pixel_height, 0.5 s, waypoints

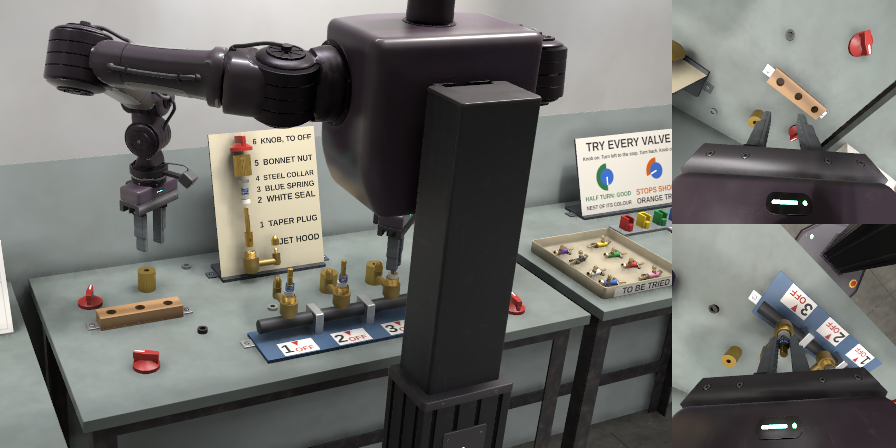R 161 771 1616, 0 100 0, -34 0 -94, 16. L -305 742 1588, 0 100 0, -51 0 -86, 37. Base. Camera 896, 2 40 92, 100 -6 0

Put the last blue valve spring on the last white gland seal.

R392265115500500500517 L150239155500500500500 B500500500
